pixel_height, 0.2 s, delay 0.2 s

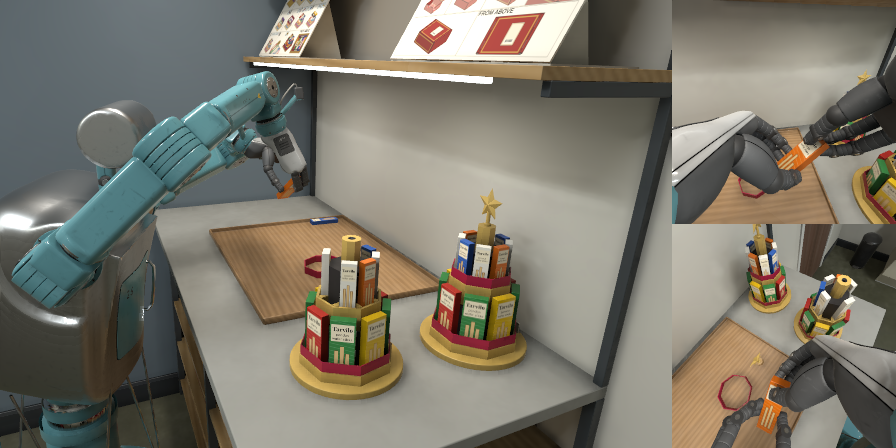R -80 260 1086, 8 71 70, 45 60 -66, 10, tips 16 35 124, 21 60 125, 5 59 125. L -105 287 1125, 37 77 -52, -82 1 -57, 23, tips 15 -27 124, 21 -65 125, 3 -65 125. Base. Camera 568, 1 32 95, 100 -3 0

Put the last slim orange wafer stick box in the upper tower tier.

R297178308500500500490t501511496i499494498m500496498 L287185281500500500485t500490498i500505499m500505498 B482542372
